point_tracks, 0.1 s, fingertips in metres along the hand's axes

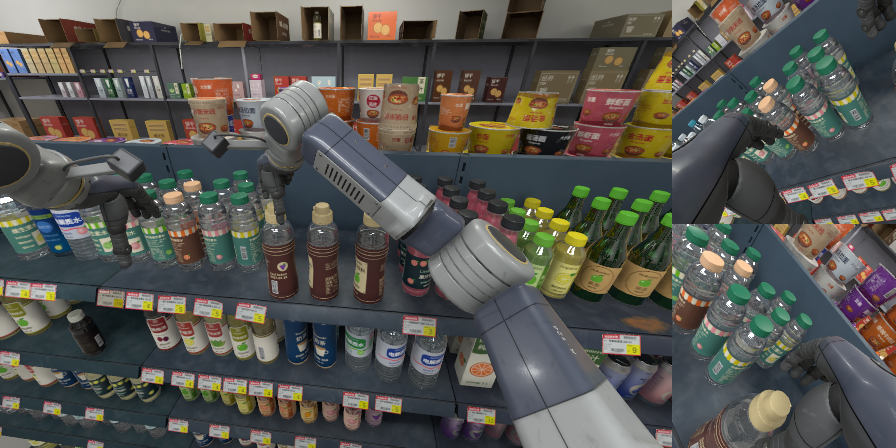R -125 -41 561, -6 78 62, -40 -59 70, 78, tips 15 -2 124, 21 91 126, 4 91 126, -12 88 123, -27 99 105. L -324 17 460, -3 76 65, 15 65 -75, 96, tips 15 12 123, 21 -106 124, 4 -106 125, -13 -107 122, -28 -104 102. Camera 459, 0 -88 -48
0: (267.9, 146.1, 0.487)
1: (279.2, 216.8, 0.527)
2: (267.5, 190.6, 0.596)
3 thumb: (0.015, -0.002, 0.124)
4 index: (0.021, 0.091, 0.126)
5 middle: (0.004, 0.091, 0.126)
6 ring: (-0.012, 0.088, 0.123)
7 little: (-0.027, 0.099, 0.105)
10: (101.2, 168.6, 0.382)
11: (123.9, 259.2, 0.416)
12: (151.0, 211.5, 0.503)
13 thumb: (0.015, 0.012, 0.123)
14 index: (0.021, -0.106, 0.124)
15 middle: (0.004, -0.106, 0.125)
16 ring: (-0.013, -0.107, 0.122)
17 little: (-0.028, -0.104, 0.102)

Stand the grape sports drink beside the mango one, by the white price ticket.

0: (264.4, 131.0, 0.466)
1: (277.5, 208.0, 0.501)
2: (263.9, 178.3, 0.579)
3 thumb: (0.015, -0.007, 0.124)
4 index: (0.021, 0.098, 0.126)
5 middle: (0.004, 0.098, 0.126)
6 ring: (-0.012, 0.100, 0.121)
7 little: (-0.029, 0.104, 0.102)
10: (100.9, 168.7, 0.382)
11: (123.6, 259.2, 0.416)
12: (150.8, 211.6, 0.503)
